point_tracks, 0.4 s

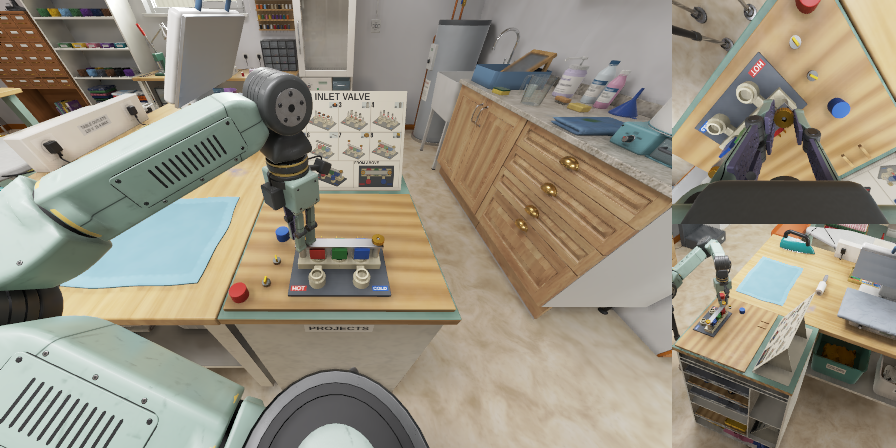R -74 23 454, 0 73 68, -72 -47 51, 23. Base. Head 0 43. Camera 434, 0 -73 -68
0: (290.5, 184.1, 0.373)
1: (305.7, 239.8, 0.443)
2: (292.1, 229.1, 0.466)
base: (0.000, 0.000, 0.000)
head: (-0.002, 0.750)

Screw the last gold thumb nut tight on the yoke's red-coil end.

0: (291.8, 183.9, 0.373)
1: (298.1, 237.9, 0.447)
2: (301.1, 230.8, 0.462)
head: (-0.003, 0.750)
